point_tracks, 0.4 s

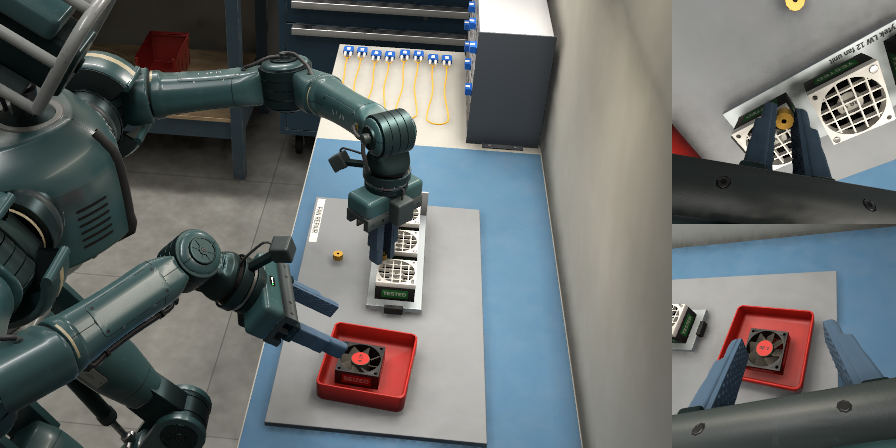R -6 131 1172, 80 42 43, 14 57 -81, 68. L 71 43 1416, -2 82 57, 75 -36 55, 15. Base. Camera 917, 2 -82 -58
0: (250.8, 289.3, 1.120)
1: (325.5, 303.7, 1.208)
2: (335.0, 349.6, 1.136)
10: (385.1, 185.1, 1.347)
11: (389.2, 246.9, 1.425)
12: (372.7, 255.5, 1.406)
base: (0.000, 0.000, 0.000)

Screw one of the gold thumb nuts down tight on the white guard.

0: (250.4, 289.1, 1.120)
1: (325.1, 303.4, 1.208)
2: (334.6, 349.3, 1.136)
10: (384.7, 185.2, 1.347)
11: (384.6, 242.1, 1.435)
12: (377.0, 260.6, 1.396)
